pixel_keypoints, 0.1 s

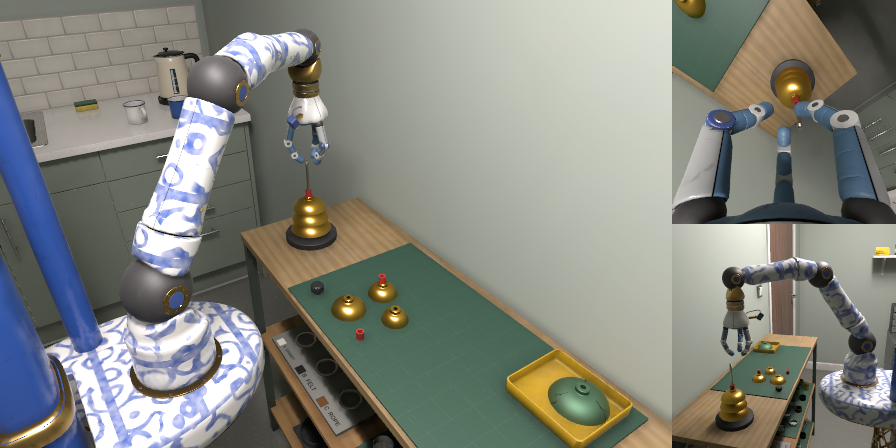R -61 -163 1158, 3 86 51, -68 -36 64, 29, tips 0 -22 147, 19 11 146, -20 11 147. Base. Camera 706, -3 -86 -51

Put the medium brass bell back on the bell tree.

R478340460485419462474411461t500500500i500500500m500500500 B500500500
